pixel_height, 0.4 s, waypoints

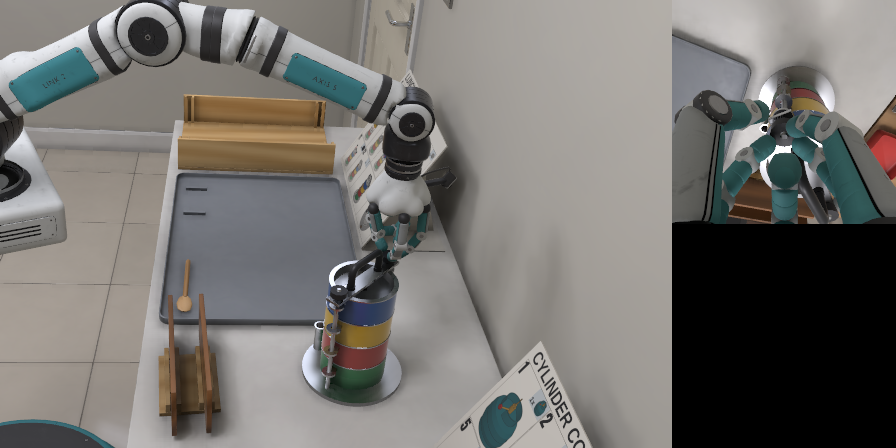R 167 764 1151, 0 100 0, -44 0 -90, 31, tips 0 -34 147, 15 -4 147, 9 13 146, 13 -17 93, -15 -5 147. Base. Camera 997, 5 53 85, 100 -9 0

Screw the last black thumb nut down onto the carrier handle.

R390246236500498501501t500500500i500499499m501500500r500500500l499500499 B500500500
